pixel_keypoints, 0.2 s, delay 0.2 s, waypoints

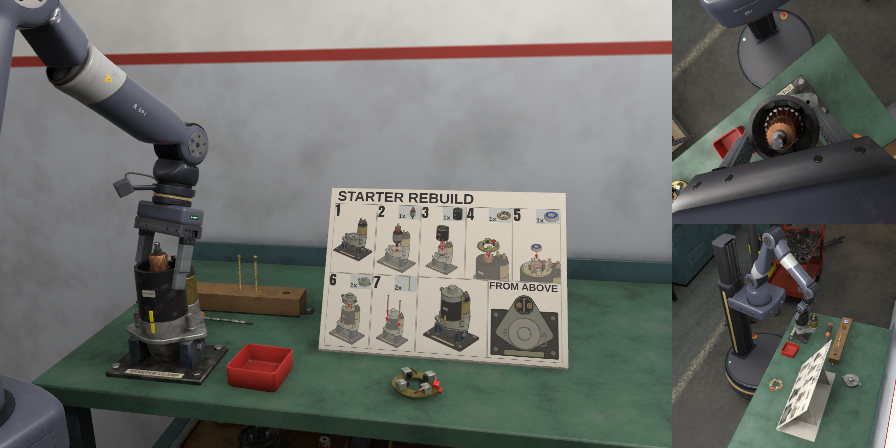R -291 88 954, -16 99 0, -84 -13 53, 80. Camera 495, -2 -96 -27

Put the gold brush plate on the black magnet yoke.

R337471500348588496303569504
